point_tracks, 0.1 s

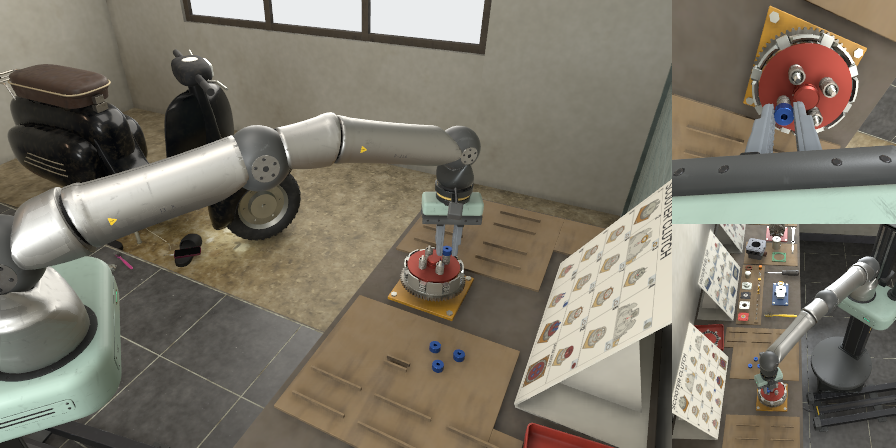R 225 50 1032, 3 83 56, -100 -2 8, 19. Base. Camera 1506, -3 -83 -56
0: (451.7, 196.6, 0.965)
1: (455.8, 247.8, 1.030)
2: (436.4, 247.4, 1.033)
base: (0.000, 0.000, 0.000)

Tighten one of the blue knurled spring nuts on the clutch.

0: (451.9, 196.5, 0.965)
1: (453.4, 249.8, 1.024)
2: (439.0, 245.2, 1.039)
